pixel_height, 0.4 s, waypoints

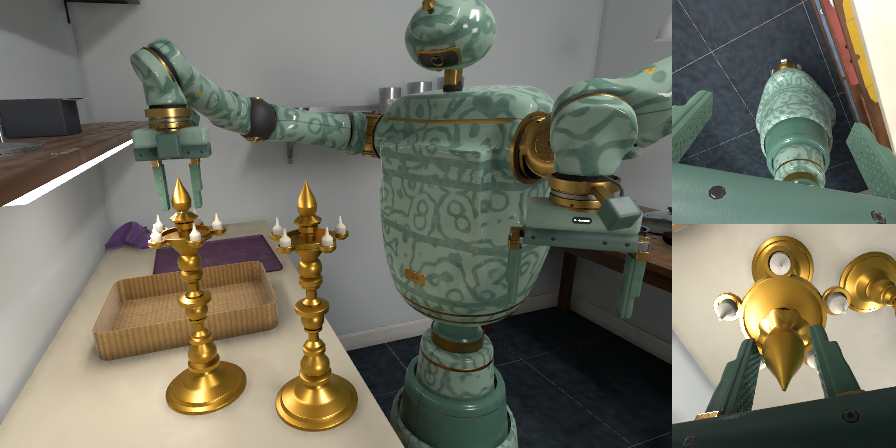R -264 154 678, 1 100 -1, 98 -1 17, 41. L 275 239 459, 1 100 1, -93 0 36, 110. Base. Camera 523, -1 28 96, 100 3 0

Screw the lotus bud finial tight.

R180200369500398501500 L565297284
